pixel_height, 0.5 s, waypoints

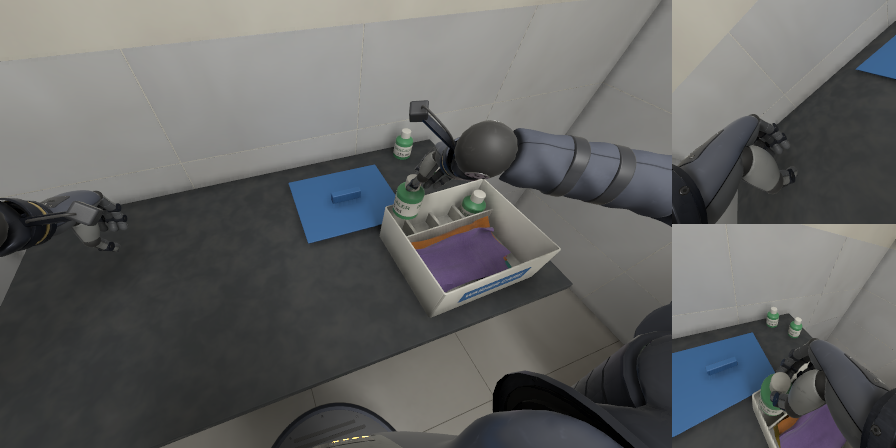R 168 385 445, -36 91 22, 51 0 86, 24, tips 15 25 124, 21 64 126, 4 64 125, -13 58 122, -27 60 110. L -400 395 304, -3 99 13, 20 14 -97, 28, tips 15 -25 124, 21 -68 125, 4 -68 126, -12 -69 122, -28 -71 109. Base. Head -15 50. Camera 606, 0 77 64, 100 0 0

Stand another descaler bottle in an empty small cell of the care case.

R410196171500500501485t502520495i499488496m501494498r500500500l500500500 L115234212500500500501t500501501i500500500r500500500l500500500 B500500500
